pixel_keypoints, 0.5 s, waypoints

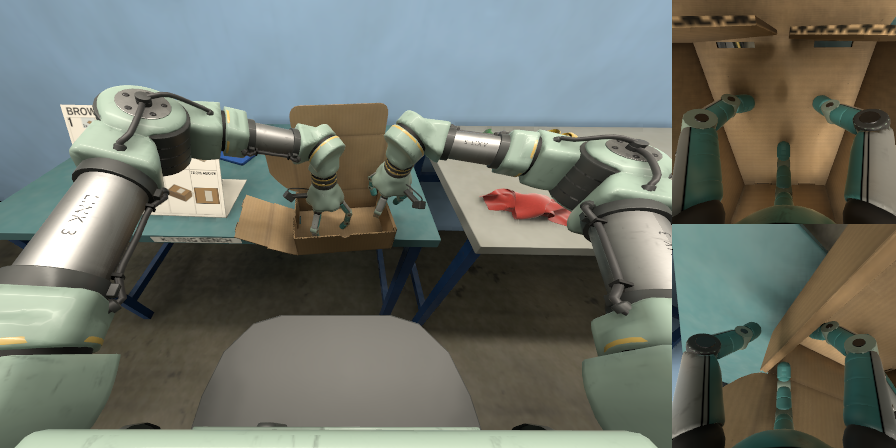R 132 -63 634, -2 41 91, -100 7 -5, 59, tips 0 -38 147, 32 19 147, -32 19 147. L -27 5 640, 1 68 73, -57 -60 56, 73, tips 0 45 147, 40 -22 147, -38 -22 147. Base. Head 0 47. Camera 491, 0 -68 -73

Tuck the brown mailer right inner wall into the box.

R554426529558461526529465525t500501500i500500500m500500500 L488457514480490516500521510t500500500i498499501m494500501 B500500500
